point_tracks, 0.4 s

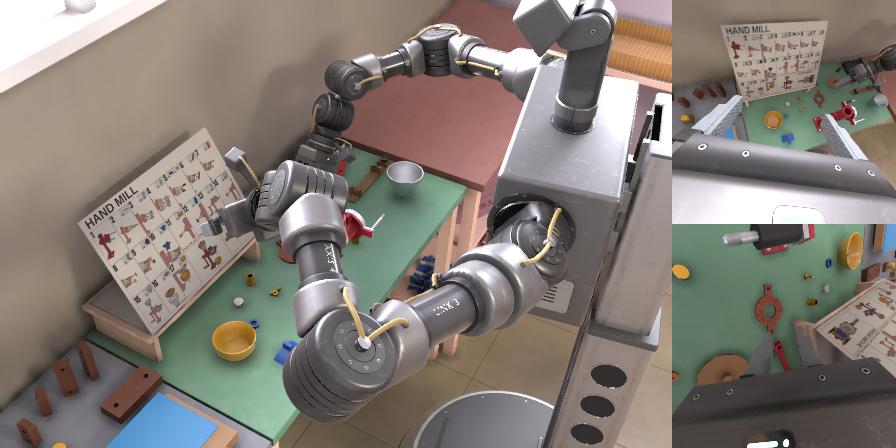R -75 -56 1745, -33 93 15, -45 -2 -89, 32. L -152 -12 1226, -40 8 91, 85 -34 40, 110. Base. Camera 1908, 0 -76 -65
0: (319.4, 148.8, 1.727)
1: (307.5, 199.0, 1.768)
2: (296.5, 198.0, 1.722)
10: (263.9, 208.0, 1.117)
11: (275.7, 201.9, 1.252)
12: (202.9, 229.4, 1.200)
base: (0.000, 0.000, 0.000)

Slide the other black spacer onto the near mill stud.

0: (317.8, 145.0, 1.734)
1: (306.7, 194.3, 1.781)
2: (295.6, 194.4, 1.735)
10: (263.8, 208.3, 1.116)
11: (275.6, 202.1, 1.252)
12: (202.8, 229.6, 1.200)
